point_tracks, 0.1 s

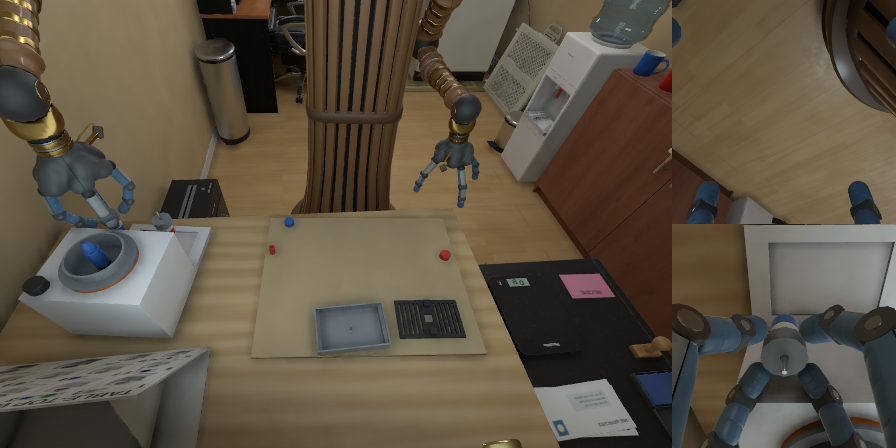R -521 -23 713, -4 65 76, 68 58 -45, 44, tips 0 -32 179, 31 0 178, 0 32 179, -31 0 179. L 394 -151 1121, 7 64 76, -97 21 -9, 195, tips 0 110 179, 110 0 179, 0 -110 179, -110 0 179. Base. Camera 1492, 4 -65 -76
0: (74.5, 172.3, 0.621)
1: (100.9, 205.2, 0.727)
2: (110.8, 221.0, 0.698)
3: (0.000, -0.032, 0.179)
4: (0.031, 0.000, 0.178)
5: (0.000, 0.032, 0.179)
6: (-0.031, 0.000, 0.179)
10: (452.6, 153.6, 1.029)
11: (416.7, 186.9, 1.111)
12: (473.4, 175.0, 1.130)
13: (0.000, 0.110, 0.179)
14: (0.110, 0.000, 0.179)
15: (0.000, -0.110, 0.179)
16: (-0.110, 0.000, 0.179)
base: (0.000, 0.000, 0.000)

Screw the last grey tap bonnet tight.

0: (72.0, 169.1, 0.615)
1: (99.0, 202.7, 0.721)
2: (108.9, 218.6, 0.692)
3: (0.000, -0.031, 0.178)
4: (0.032, 0.000, 0.179)
10: (452.5, 153.6, 1.029)
11: (416.6, 186.9, 1.111)
12: (473.4, 175.0, 1.130)
